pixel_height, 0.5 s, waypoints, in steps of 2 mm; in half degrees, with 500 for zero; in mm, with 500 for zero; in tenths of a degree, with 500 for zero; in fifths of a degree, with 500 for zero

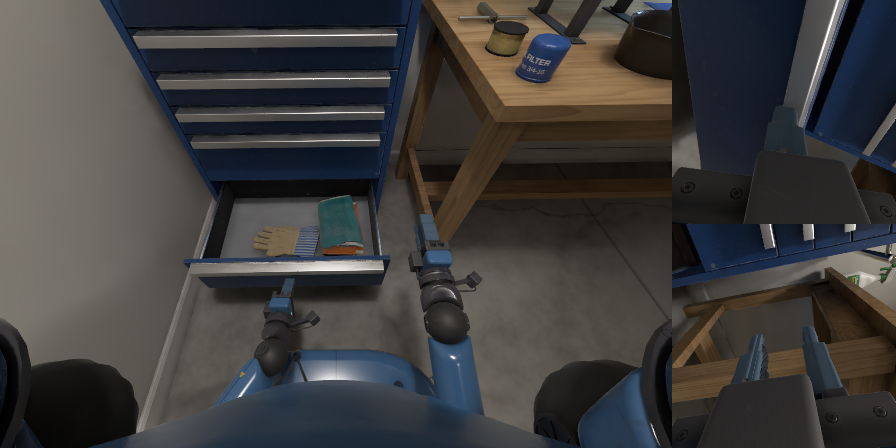R 206 511 356, 0 0 100, 0 -100 0, 36. L -135 733 302, 4 37 93, -1 -93 38, 0. Base. Head 0 55. Camera 912, 0 82 57, 100 0 0

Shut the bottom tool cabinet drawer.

L289278089503498501500 B500500500
